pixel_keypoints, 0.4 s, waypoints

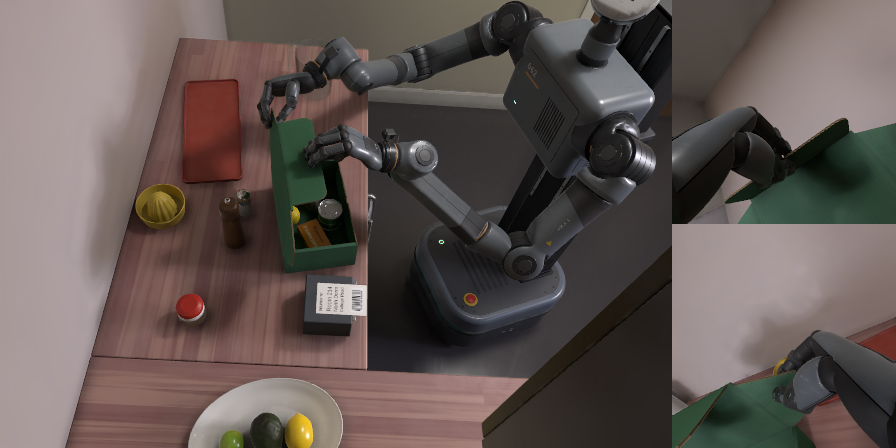R -142 -232 1264, -26 94 -21, -97 -24 9, 0, tips 16 35 123, 24 50 122, 6 53 125, -14 60 121. L -48 -142 1141, -94 29 18, 31 47 83, 0, tips 17 -38 123, 24 -53 125, 6 -53 123, -13 -52 121. Base. Camera 1135, 5 -54 -84

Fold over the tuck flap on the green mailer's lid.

R449272500438344500432342500t503513496i500498499m500494497r500495498 L530378517478412521474402517t500501500i500498500m500499500r500499500 B500500500
